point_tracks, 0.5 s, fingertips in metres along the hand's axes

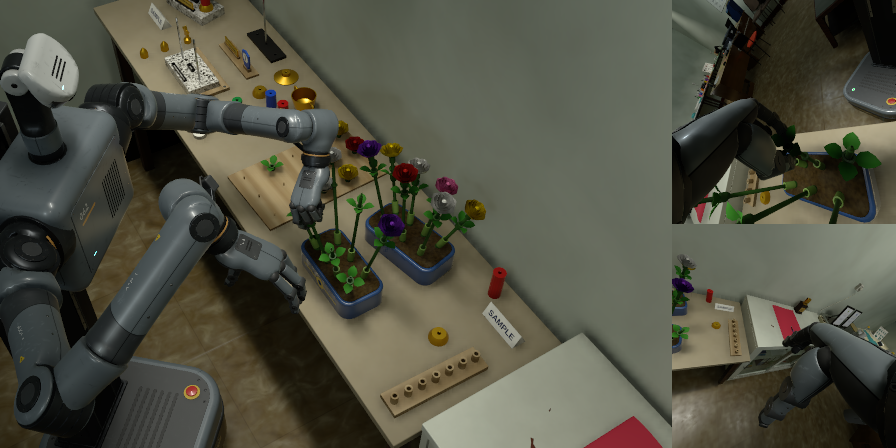R -119 103 1328, -1 65 76, 98 15 -12, 96, tips 17 -13 122, 29 106 123, 6 107 125, -18 107 121. L -53 -10 1800, 23 67 71, 43 -72 54, 9, tips 17 -29 123, 25 -65 124, 6 -44 64, -13 -42 57. Base. Camera 2333, 1 -65 -76
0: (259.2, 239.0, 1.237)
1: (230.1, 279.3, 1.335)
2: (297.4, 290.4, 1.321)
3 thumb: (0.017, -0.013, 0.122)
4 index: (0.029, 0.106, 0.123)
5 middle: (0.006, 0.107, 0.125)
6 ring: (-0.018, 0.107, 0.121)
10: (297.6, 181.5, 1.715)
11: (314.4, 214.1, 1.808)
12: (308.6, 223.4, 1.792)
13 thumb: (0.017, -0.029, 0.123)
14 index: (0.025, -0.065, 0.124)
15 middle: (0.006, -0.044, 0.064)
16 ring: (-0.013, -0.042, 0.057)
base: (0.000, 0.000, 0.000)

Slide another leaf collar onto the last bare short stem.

10: (299.0, 185.3, 1.725)
11: (315.0, 219.0, 1.815)
12: (311.1, 225.3, 1.804)
13 thumb: (0.018, -0.035, 0.121)
14 index: (0.024, -0.057, 0.122)
15 middle: (0.006, -0.044, 0.065)
